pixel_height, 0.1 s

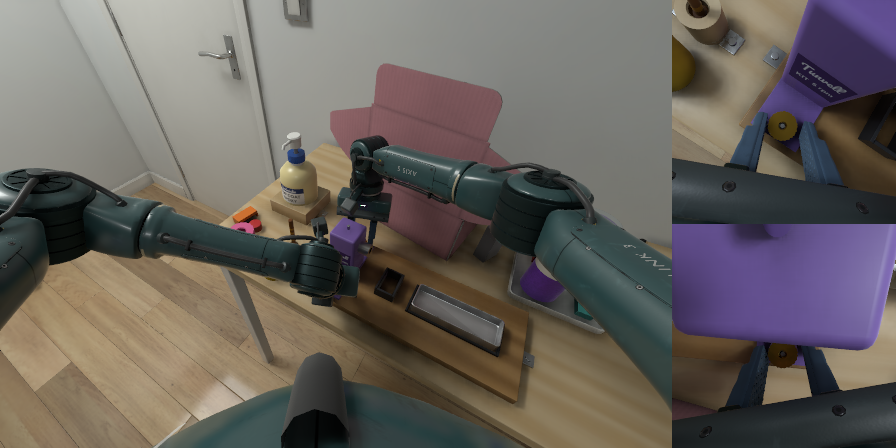R 57 494 451, -4 98 -19, -97 1 23, 34. L -9 492 330, 8 88 48, 99 0 -16, 34. Base. Head -3 44. Camera 536, 0 70 72, 100 0 0

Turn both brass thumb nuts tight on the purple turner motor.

R359239043500465500488 L331283044500465500488 B500500500
